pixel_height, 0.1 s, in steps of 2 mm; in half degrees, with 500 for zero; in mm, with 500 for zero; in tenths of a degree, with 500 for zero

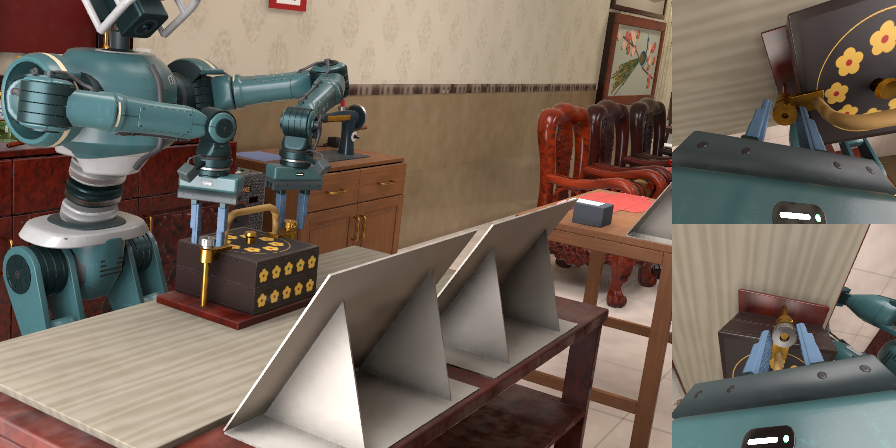R -199 406 1606, 0 100 0, -98 0 18, 35. L -57 410 1813, 0 100 0, -88 0 -48, 35. Base. Camera 1406, 2 22 98, 100 -9 0

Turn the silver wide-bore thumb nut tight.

R207237500500444500499 L289222498501444501499 B500500500
